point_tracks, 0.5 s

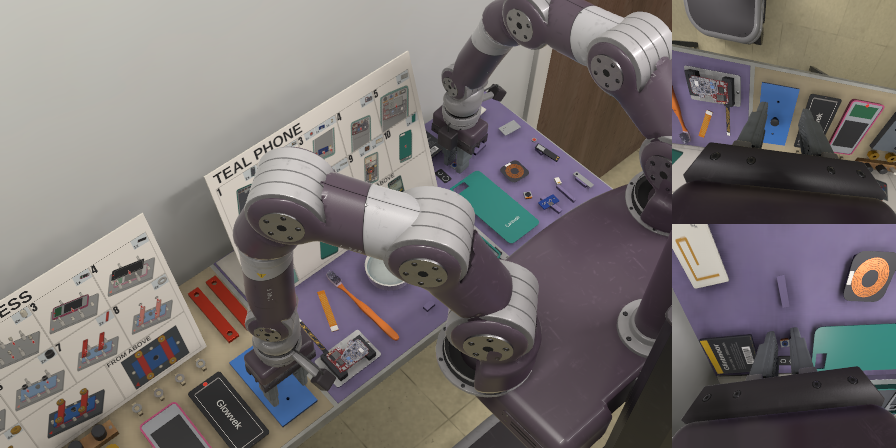R 232 -122 1794, 4 59 81, 73 53 -43, 20. L -78 250 1442, 4 58 81, -78 53 -35, 45. Base. Camera 1401, -4 -59 -81
0: (459.7, 117.4, 1.697)
1: (447.4, 154.7, 1.803)
2: (463.6, 165.2, 1.786)
10: (277.6, 347.7, 1.345)
11: (267.6, 396.9, 1.431)
12: (300.9, 372.3, 1.453)
base: (0.000, 0.000, 0.000)

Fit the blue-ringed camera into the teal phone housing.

0: (459.5, 117.7, 1.699)
1: (449.7, 157.0, 1.801)
2: (461.5, 164.5, 1.789)
10: (277.5, 347.7, 1.345)
11: (267.5, 396.9, 1.431)
12: (300.8, 372.3, 1.453)
